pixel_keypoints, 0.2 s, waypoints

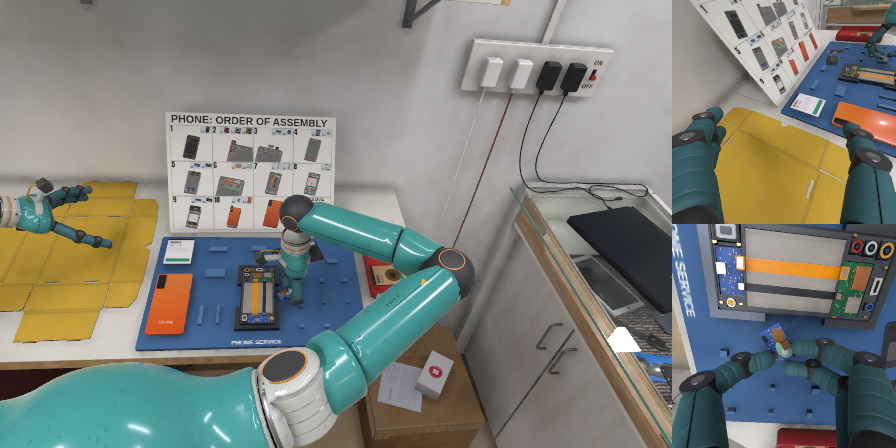R -98 153 1051, -11 74 66, -24 -67 70, 12, tips 0 -18 129, 12 15 131, -12 6 131. L -514 -14 994, 60 5 80, 54 71 -45, 126, tips 0 75 145, 12 -74 147, -12 -74 147. Base. Camera 849, 11 -75 -65

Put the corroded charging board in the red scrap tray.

R463533490461594495459584487t500503499i500495498m500499500 L195483500269527500248454500t500500500 B500500500
